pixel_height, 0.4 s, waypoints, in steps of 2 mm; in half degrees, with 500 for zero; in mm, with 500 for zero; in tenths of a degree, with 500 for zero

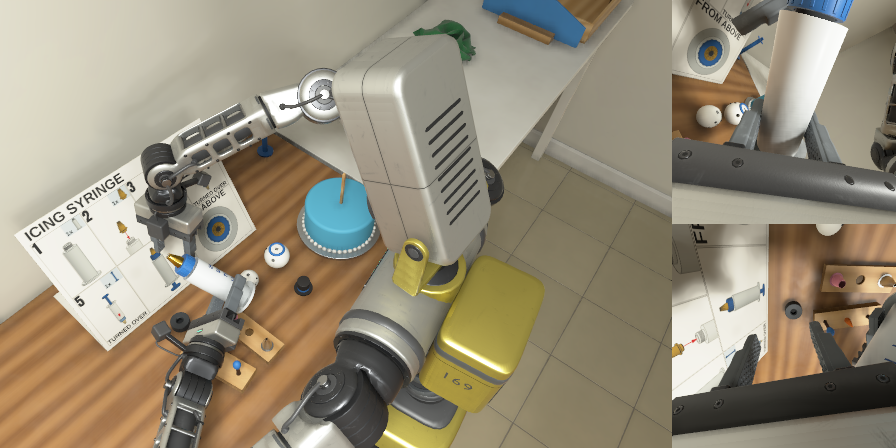R -256 870 586, -5 99 -13, 92 0 -38, 58. L -142 878 520, 21 -2 98, 63 -76 -15, 45. Base. Camera 1915, 5 79 61, 100 -6 0

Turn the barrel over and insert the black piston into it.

R175295472482489507500 L194294522500474416490 B500500500
